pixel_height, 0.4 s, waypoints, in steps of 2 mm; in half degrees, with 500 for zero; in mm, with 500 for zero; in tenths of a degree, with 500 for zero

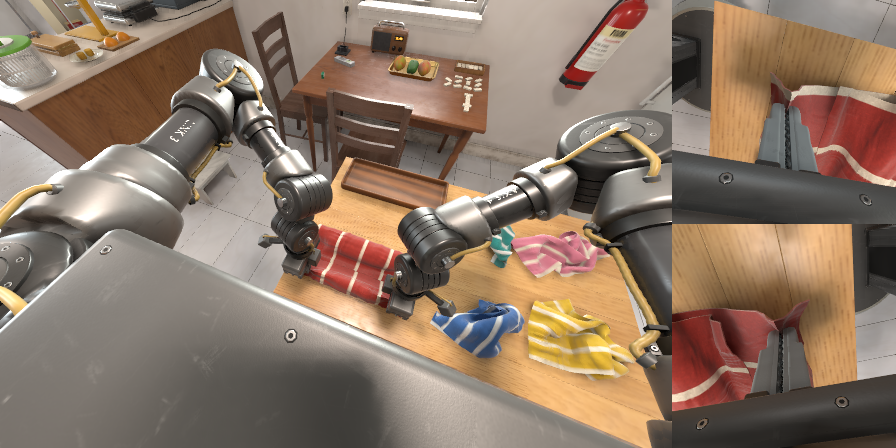R 149 593 142, -1 100 -2, -37 -3 -93, 2. L -84 594 234, 0 100 -1, 36 1 93, 2. Base. Camera 1495, 0 84 54, 100 0 0

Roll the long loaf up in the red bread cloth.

R399286472494500502498 L307253472502501499498 B500500500
